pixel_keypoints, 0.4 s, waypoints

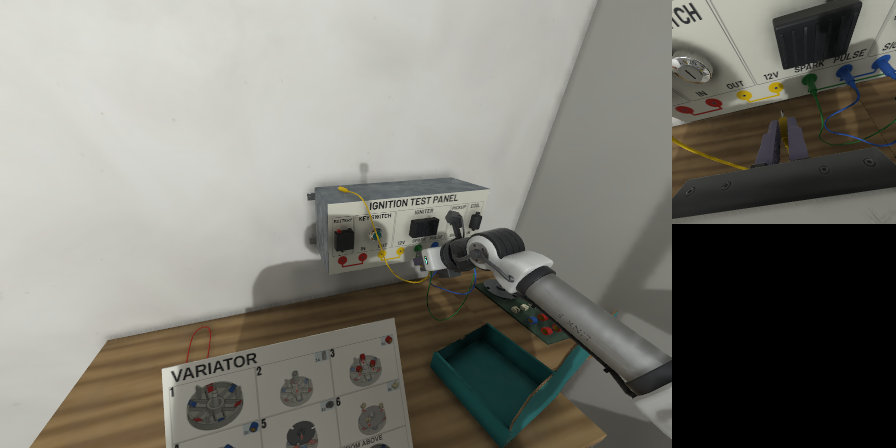R 228 98 599, -20 25 95, 97 -11 24, 12. Base. Camera 633, 0 -91 -41

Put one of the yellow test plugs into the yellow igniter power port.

R613549501579557503586555498
